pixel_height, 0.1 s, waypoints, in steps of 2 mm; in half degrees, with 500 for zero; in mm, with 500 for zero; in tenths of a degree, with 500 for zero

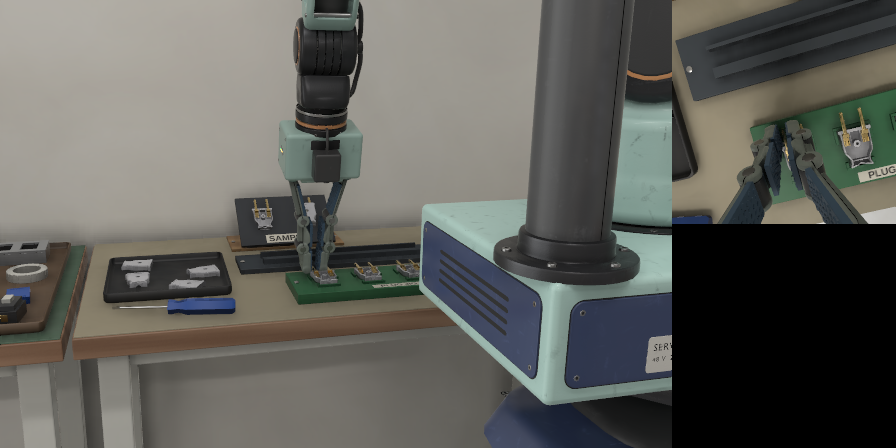R -27 288 955, -5 98 20, 97 0 23, 8. Base. Camera 1179, 0 25 97, 100 -1 0

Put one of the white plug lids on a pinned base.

R313250449501501499501 B500500500
